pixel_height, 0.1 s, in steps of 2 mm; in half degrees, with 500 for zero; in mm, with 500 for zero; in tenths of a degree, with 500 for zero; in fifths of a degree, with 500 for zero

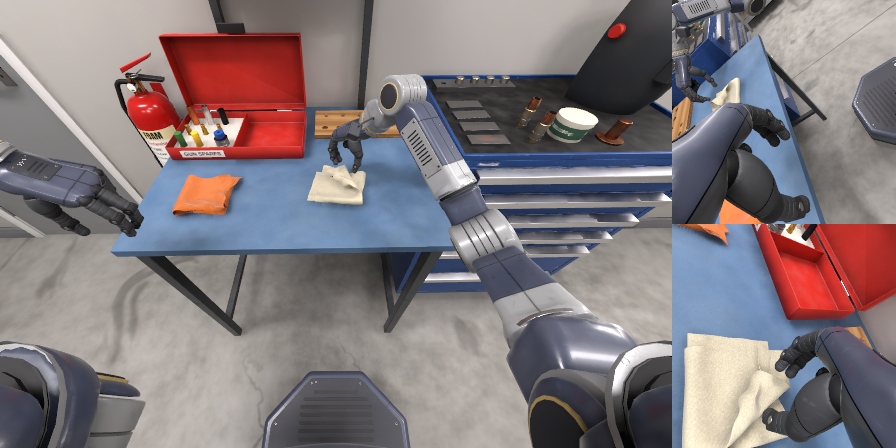R 27 421 531, 0 100 0, -74 0 67, 42, tips 15 18 125, 24 75 125, 7 76 125, -10 40 66, -22 39 59. L -391 338 254, 0 100 0, -100 0 -9, 65, tips 15 -7 124, 24 -86 125, 7 -87 125, -10 -41 66, -21 -39 59. Base. Head 0 52. Camera 1339, 0 79 61, 100 0 0

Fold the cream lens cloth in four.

R346162458500484500500t501500499i500500500m500500499l500500500 L105227500500500500499t500499501i500500500m500501501r500500500l500500500
